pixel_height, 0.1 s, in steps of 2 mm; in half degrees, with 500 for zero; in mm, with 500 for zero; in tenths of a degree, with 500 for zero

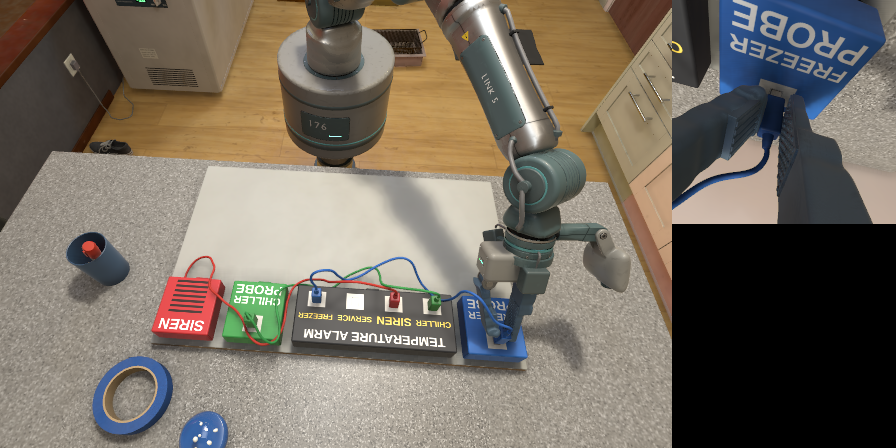R 276 588 176, 1 85 -53, 100 -3 -2, 15. Base. Camera 1574, 1 85 53, 100 -1 0

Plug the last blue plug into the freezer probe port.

R503329488500500500485 B500500500
